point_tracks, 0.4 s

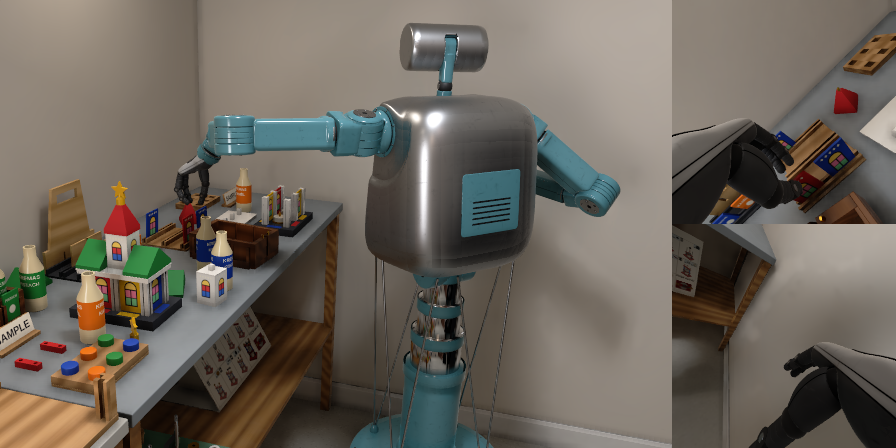R 468 19 2141, 0 97 23, -49 -20 85, 96, tips 15 -12 123, 21 106 124, 4 106 125. L -395 -69 1864, 0 95 30, 95 9 -29, 22, tips 15 -28 124, 22 -65 126, 4 -65 126. Base. Camera 664, 4 -95 -31
0: (482.4, 192.3, 2.113)
1: (493.1, 232.8, 2.092)
2: (468.7, 225.3, 2.190)
3: (0.015, -0.012, 0.123)
4: (0.021, 0.106, 0.124)
5: (0.004, 0.106, 0.125)
10: (191.1, 156.4, 1.828)
11: (200.4, 199.1, 1.858)
12: (187.1, 197.9, 1.870)
13: (0.015, -0.028, 0.124)
14: (0.022, -0.065, 0.126)
15: (0.004, -0.065, 0.126)
base: (0.000, 0.000, 0.000)

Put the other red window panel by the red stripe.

0: (482.4, 192.2, 2.113)
1: (493.1, 232.8, 2.092)
2: (468.7, 225.2, 2.190)
10: (184.5, 163.3, 1.818)
11: (193.9, 206.2, 1.848)
12: (180.4, 204.9, 1.860)
